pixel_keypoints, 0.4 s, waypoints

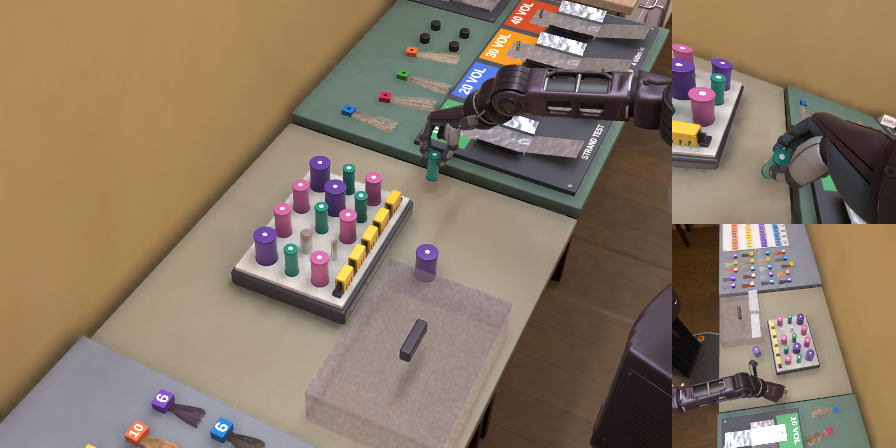R 169 -115 1502, -20 80 56, -63 -55 56, 15, tips 12 25 104, 21 51 106, 5 53 105, -8 34 52, -17 33 47. Base. Camera 1049, -1 -71 -70

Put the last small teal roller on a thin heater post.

R588302440574405445565395440t502514495i498492497m500494498r500500497l500500498 B500500500
